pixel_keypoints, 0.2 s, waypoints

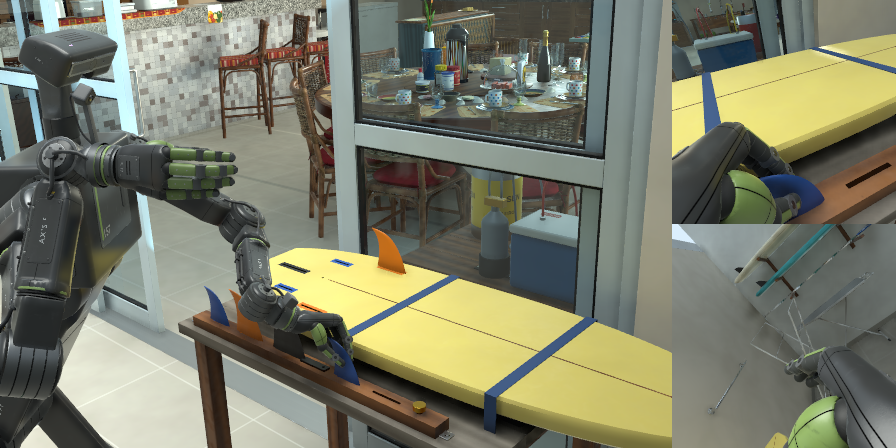R -176 -97 1127, 90 -6 43, 43 18 -88, 96, tips 15 -12 123, 21 106 124, 4 106 125, -13 107 122, -28 104 102. L 17 286 1638, 48 88 -1, -76 41 -51, 1, tips 15 -37 124, 21 -54 126, 4 -53 124, -13 -48 122, -28 -51 110. Base. Camera 1630, -5 -94 -33

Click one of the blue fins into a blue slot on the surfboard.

R296403500368394500391406500 L480625500504702501510696499t501490497i499509497m500501500r500500500l500500500 B500500500
